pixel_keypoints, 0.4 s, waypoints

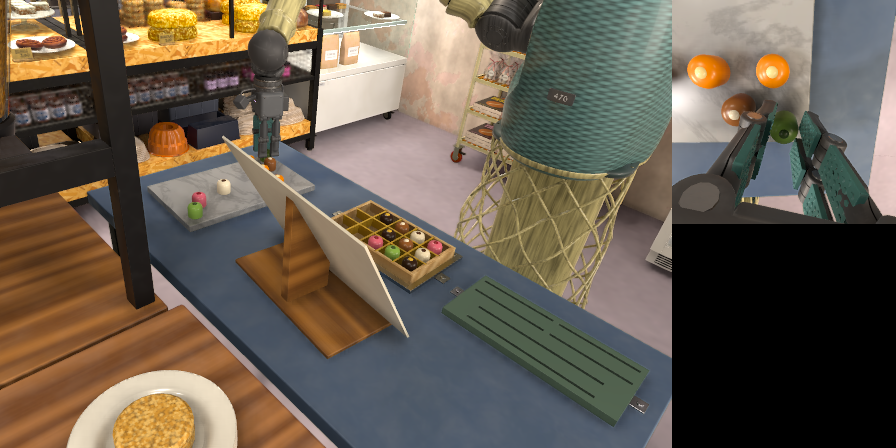R -171 -189 1246, -9 84 54, -41 -53 74, 26. Camera 586, 10 -84 -54

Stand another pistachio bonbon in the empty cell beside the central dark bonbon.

R433292482433369485429360481
